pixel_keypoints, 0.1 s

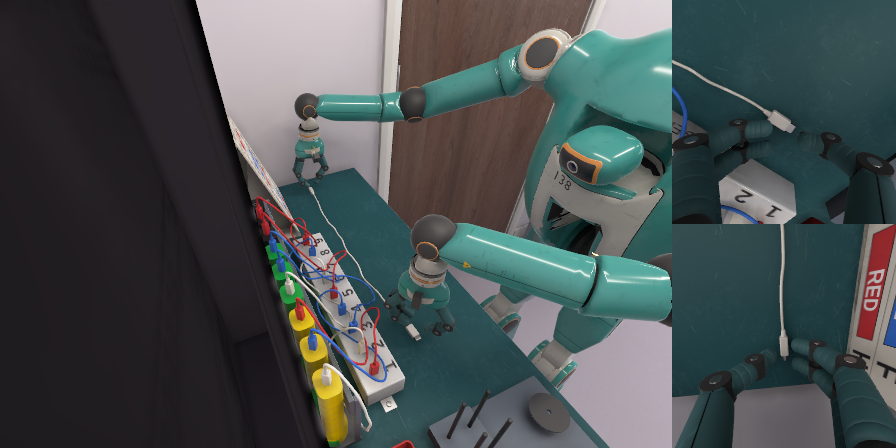R -78 -137 1076, -1 77 63, -93 23 -29, 16, tips 0 -17 146, 12 16 147, -12 16 147. L 160 200 678, 4 76 65, 86 31 -41, 24, tips 0 22 129, 12 -19 130, -12 -19 130. Base. Camera 633, -4 -76 -65

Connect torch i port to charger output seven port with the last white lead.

R473382500t500500500i500500500m500500500 L587591500588652507570646493t500495498i500504499m500504499 B500500500
